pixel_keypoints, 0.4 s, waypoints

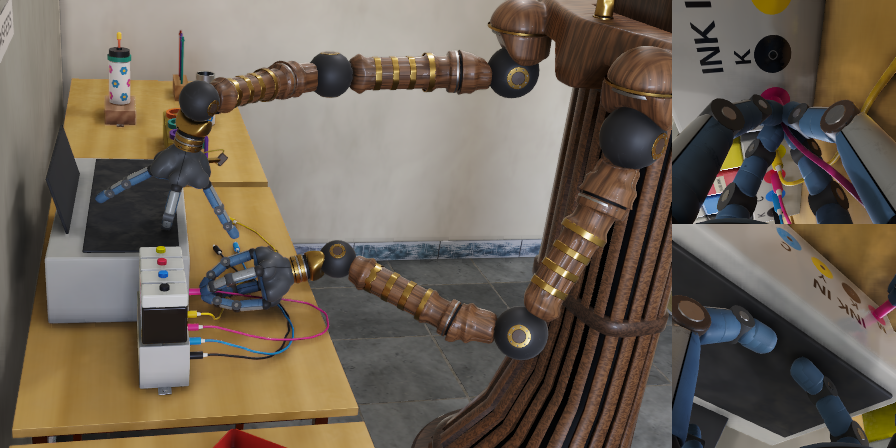R -362 -3 1880, -30 87 38, 5 42 -91, 25, tips 0 -22 162, 144 0 160, 0 22 163, -146 0 157. L -268 142 1853, -96 23 -14, -6 33 94, 1, tips 0 9 179, 12 -1 179, -1 -11 179, -9 0 180. Base. Camera 959, 9 -91 -41

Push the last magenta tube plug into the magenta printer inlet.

R346432504334498505331513502t500500500i503500498m500500500r500500501 L428578501373600499373598502t500488493i483501490m501519488r521500487 B500500500
